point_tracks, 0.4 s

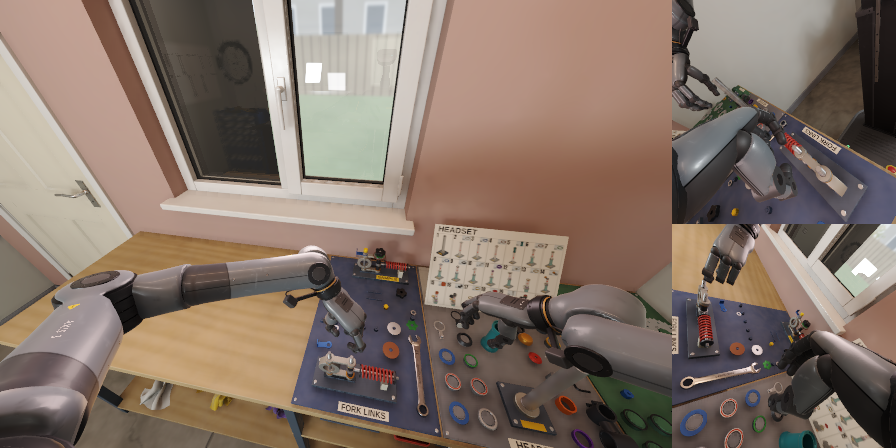R 331 247 513, 0 81 58, -53 -50 69, 39, tips 17 19 124, 26 74 125, 6 75 125, -15 74 121. L 21 291 562, -3 85 52, -86 -29 42, 16, tips 17 -24 107, 26 -68 109, 6 -44 74, -13 -40 66. Base. Camera 729, 0 -81 -58
0: (502.3, 298.4, 0.443)
1: (492.3, 341.7, 0.493)
2: (467.2, 320.4, 0.534)
3: (0.017, 0.019, 0.124)
4: (0.026, 0.074, 0.125)
5: (0.006, 0.075, 0.125)
6: (-0.015, 0.074, 0.121)
10: (346.1, 307.9, 0.499)
11: (337.0, 335.6, 0.569)
12: (349.5, 342.9, 0.554)
13: (0.017, -0.024, 0.107)
14: (0.026, -0.068, 0.109)
15: (0.006, -0.044, 0.074)
16: (-0.013, -0.040, 0.066)
base: (0.000, 0.000, 0.000)

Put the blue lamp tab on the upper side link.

0: (502.3, 298.3, 0.443)
1: (492.4, 341.7, 0.493)
2: (467.1, 320.3, 0.534)
4: (0.027, 0.075, 0.125)
5: (0.006, 0.074, 0.125)
10: (342.8, 303.9, 0.503)
11: (334.3, 331.9, 0.574)
12: (346.6, 339.0, 0.559)
15: (0.006, -0.044, 0.075)
